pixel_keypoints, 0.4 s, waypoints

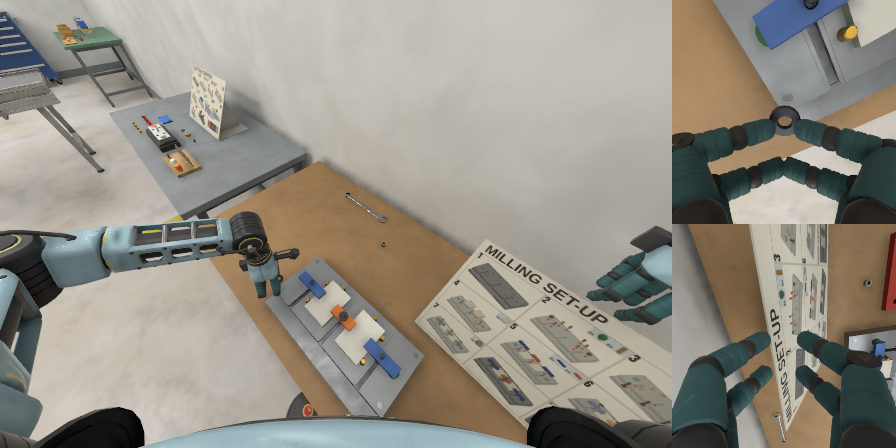R 447 117 359, 0 65 76, -82 44 -37, 22, tips 19 -19 131, 19 19 131, -19 19 131, -19 -19 131. L -178 160 622, 0 64 77, 24 74 -62, 13, tips 19 15 108, 19 -14 108, -19 -6 108, -19 6 108. Base. Head 0 50. Camera 669, 0 -65 -76

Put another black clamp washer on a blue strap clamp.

R864547502781597501771618501m500500500r500500500 L459548498466587505465577492t500497498i500504498m500504497r500496497 B500500500
